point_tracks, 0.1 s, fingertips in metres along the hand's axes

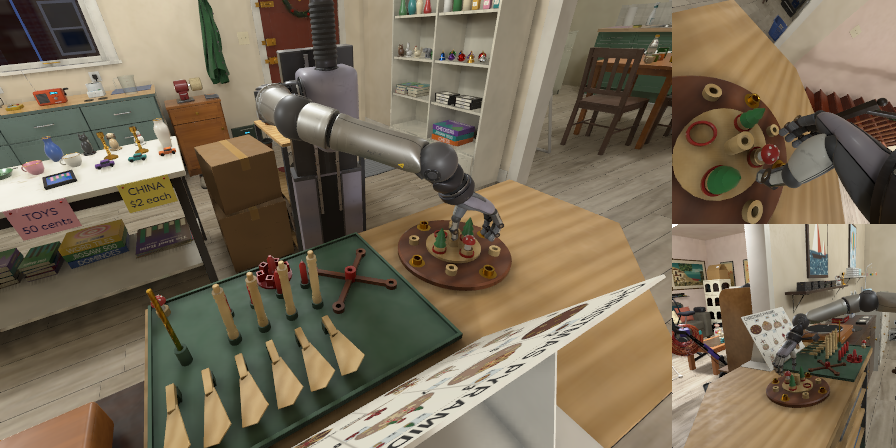R 286 20 675, 7 84 53, 99 -12 7, 54, tips 13 6 105, 18 72 105, 3 73 105, -11 73 102. Base. Camera 485, -7 -84 -54
0: (479.3, 181.0, 0.611)
1: (452.6, 234.8, 0.672)
2: (486.2, 230.5, 0.677)
3 thumb: (0.013, 0.006, 0.105)
4 index: (0.018, 0.072, 0.105)
5 middle: (0.003, 0.073, 0.105)
6 ring: (-0.011, 0.073, 0.102)
base: (0.000, 0.000, 0.000)

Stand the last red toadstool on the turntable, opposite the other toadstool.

0: (469.3, 173.9, 0.596)
1: (442.8, 229.7, 0.657)
2: (477.4, 225.3, 0.662)
